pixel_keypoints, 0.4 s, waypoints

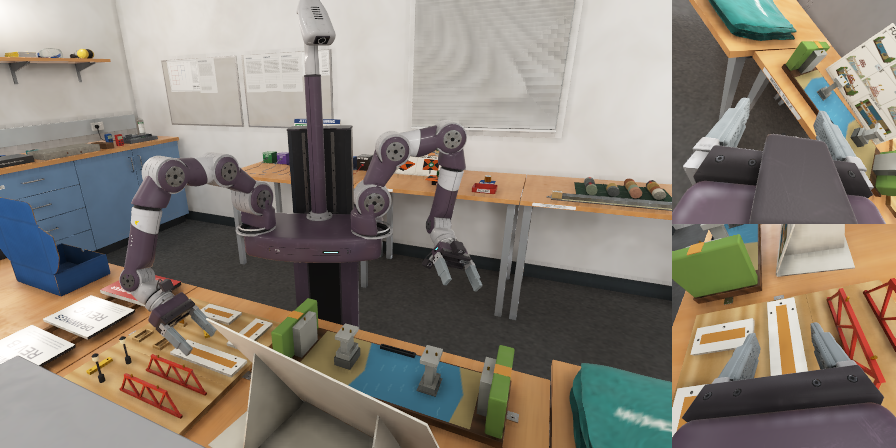R -335 282 989, 75 64 -15, -45 33 -83, 72. L 345 159 1106, 11 69 -71, -91 -22 -35, 94. Base. Camera 651, -3 -94 -35

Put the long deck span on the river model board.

R337638506383671505357703506 L611537500 B500500500
